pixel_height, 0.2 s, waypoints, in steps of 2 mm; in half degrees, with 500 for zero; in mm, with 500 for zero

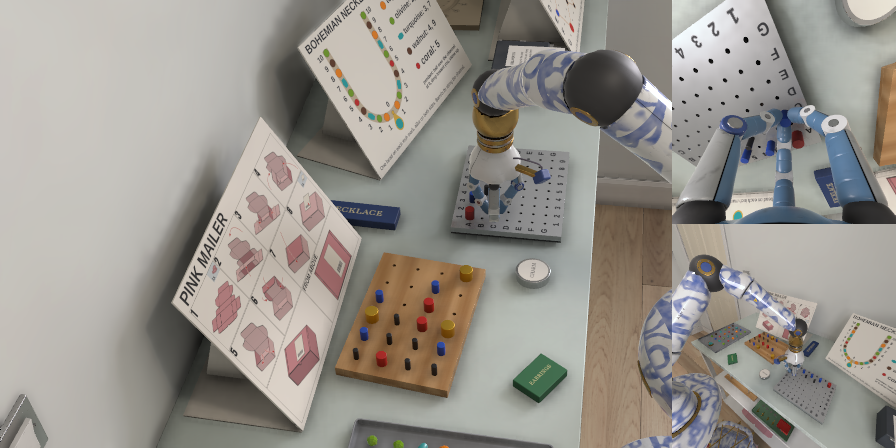R 167 1156 1277, 1 100 1, -93 1 -37, 7, tips 0 -11 146, 12 7 146, -9 6 146. Camera 2017, -7 67 74, 100 10 0

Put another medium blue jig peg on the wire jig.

R493210428500500500501t500498500i501500500m499500500
